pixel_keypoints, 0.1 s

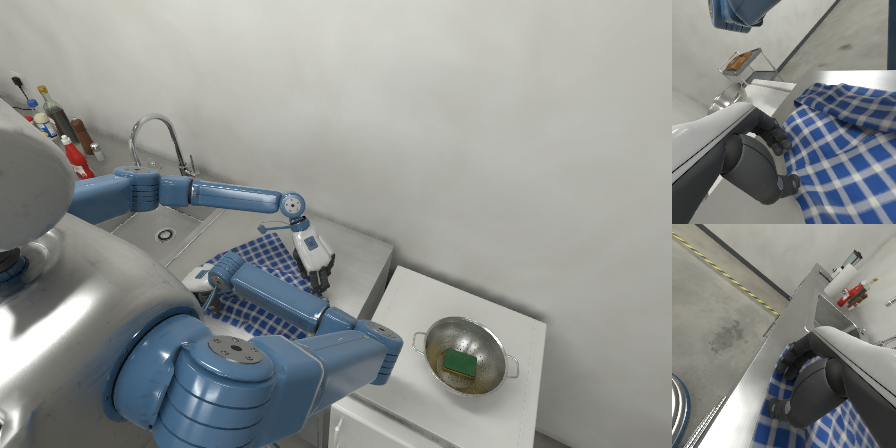R -417 266 1207, -4 69 73, -89 -35 28, 46, tips 21 33 177, 33 100 178, 9 100 178, -14 58 94, -30 56 85. L -87 192 1258, -3 71 71, -60 -58 55, 46, tips 21 -33 177, 34 -100 178, 9 -101 178, -14 -57 94, -30 -55 85. Camera 1149, 3 -69 -72

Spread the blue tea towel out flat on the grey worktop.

R362590500377627501363616499t501500500i500500500r500500499l500500500 L473554506469579504479596508t500500500m500500500r500500500l501500500
